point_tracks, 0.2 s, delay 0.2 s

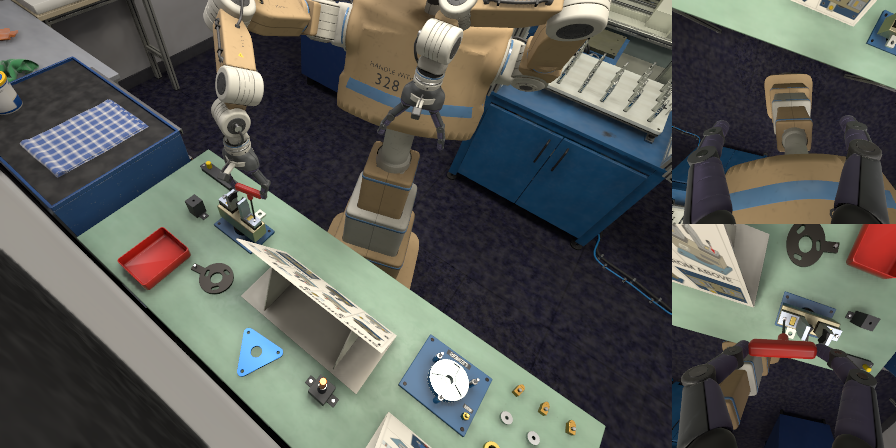R -234 -93 960, -5 57 82, -92 -34 19, 73, tips 0 -47 146, 0 43 146. L 182 -211 877, -6 57 82, -95 -29 13, 126, tips 0 75 146, 0 -74 147. Base. Camera 1004, 6 -57 -82
0: (239.2, 155.3, 0.862)
1: (262.4, 193.7, 0.951)
2: (231.8, 182.4, 0.968)
3: (0.000, -0.047, 0.146)
4: (0.000, 0.043, 0.146)
10: (422.7, 93.3, 0.779)
11: (381.0, 128.4, 0.887)
12: (439.7, 143.7, 0.867)
13: (0.000, 0.075, 0.146)
14: (0.000, -0.074, 0.147)
base: (0.000, 0.000, 0.000)

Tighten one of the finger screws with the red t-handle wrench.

0: (239.4, 155.7, 0.861)
1: (261.8, 188.5, 0.962)
2: (232.0, 188.1, 0.957)
3: (0.000, -0.014, 0.139)
4: (0.000, -0.002, 0.132)
10: (422.7, 93.3, 0.779)
11: (380.9, 128.4, 0.887)
12: (439.7, 143.8, 0.867)
